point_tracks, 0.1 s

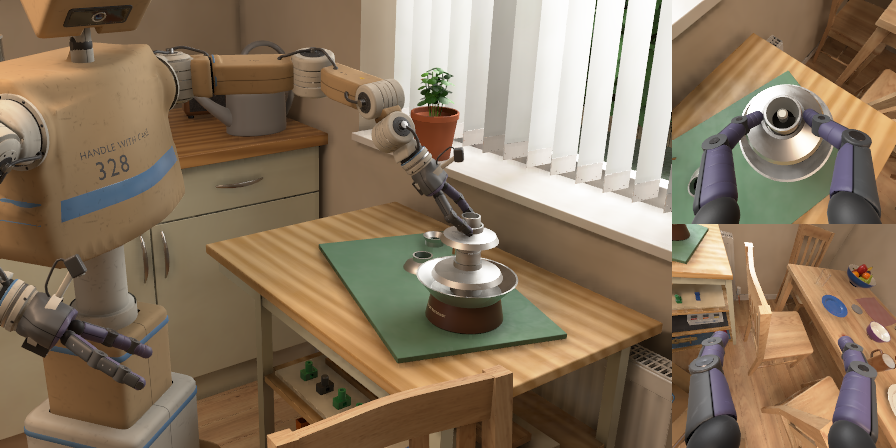R -246 175 974, 86 47 19, 18 8 -98, 126, tips 0 -74 146, 0 74 147. L 262 0 1548, 64 76 11, -27 36 -89, 44, tips 0 30 145, 0 -31 146. Base. Camera 776, 1 -93 -36
0: (47.1, 320.3, 0.951)
1: (140.9, 349.4, 1.046)
2: (132.4, 379.5, 0.903)
3: (0.000, -0.074, 0.146)
4: (0.000, 0.074, 0.147)
10: (429.4, 176.7, 1.534)
11: (465.7, 229.0, 1.519)
12: (469.6, 217.3, 1.576)
13: (0.000, 0.030, 0.145)
14: (0.000, -0.031, 0.146)
base: (0.000, 0.000, 0.000)

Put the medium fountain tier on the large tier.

0: (47.1, 320.3, 0.951)
1: (140.9, 349.4, 1.046)
2: (132.4, 379.3, 0.903)
10: (429.2, 178.9, 1.537)
11: (466.0, 229.8, 1.528)
12: (469.0, 220.8, 1.572)
13: (0.000, -0.002, 0.133)
14: (0.000, 0.015, 0.124)
